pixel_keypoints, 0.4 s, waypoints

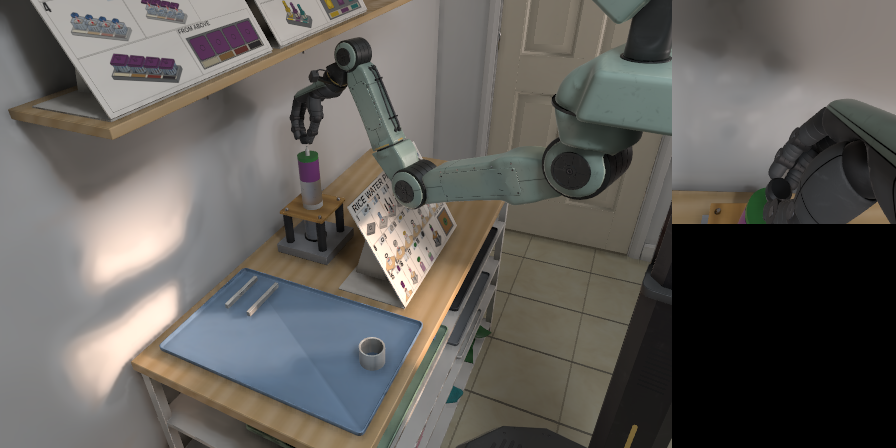R -83 -239 1367, -15 91 39, -60 -40 69, 20, tips 19 35 149, 31 74 150, 8 75 150, -13 52 68. Base. Camera 877, -6 -84 -53

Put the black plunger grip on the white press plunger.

R474298502471367505466363498t501508498i499495499m500497499r500500500 B500500500
